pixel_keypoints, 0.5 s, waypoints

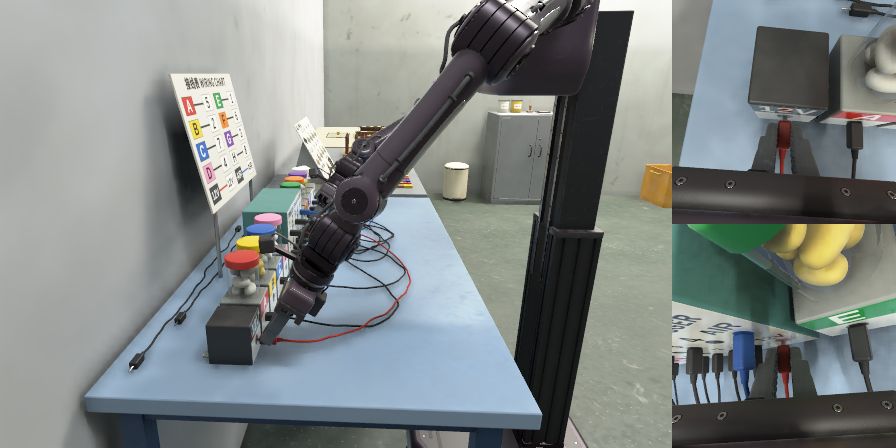R -78 4 1320, -56 80 -21, 5 28 96, 13. L -113 187 775, -53 79 30, 6 -31 95, 13. Base. Camera 462, 0 -95 -31

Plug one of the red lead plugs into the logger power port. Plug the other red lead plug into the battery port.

R490452501467499506468502497 L460582501426657493424666509 B500500500
